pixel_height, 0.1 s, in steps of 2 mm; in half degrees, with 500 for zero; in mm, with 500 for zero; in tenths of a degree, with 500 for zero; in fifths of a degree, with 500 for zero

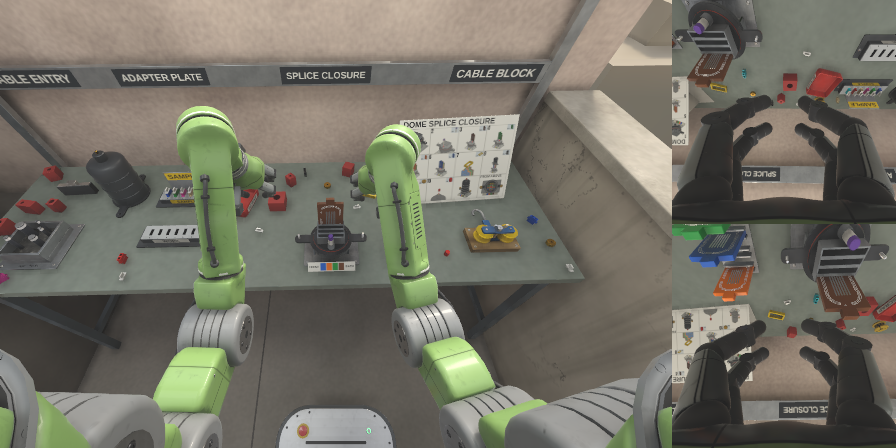R 94 519 510, -1 86 51, -100 0 -2, 38, tips 18 -27 146, 18 27 146, -18 27 146, -18 -27 147. L -189 469 475, 0 87 50, -100 0 0, 29, tips 18 23 147, 18 -22 146, -18 -22 146, -18 22 146. Base. Head 0 52. Camera 1601, 0 79 61, 100 0 0

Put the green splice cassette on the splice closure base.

R390197537499500500499t500500500i500500500m500499500r500500500 L255186566500500500499t500500500i500499501m500500500r500500500
